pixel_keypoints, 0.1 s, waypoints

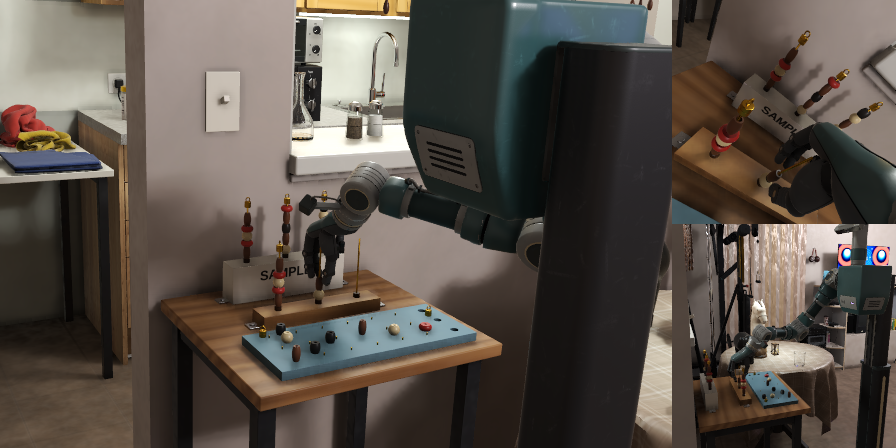R -28 94 1511, -7 95 31, -50 -30 81, 25, tips 15 27 124, 24 67 126, 7 67 126, -10 40 66, -21 39 60. Base. Camera 574, 5 -96 -26

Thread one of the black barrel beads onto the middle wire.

R489465496490563498479552495t500501500i500500500m500500500r500500499l499501499 B500499500
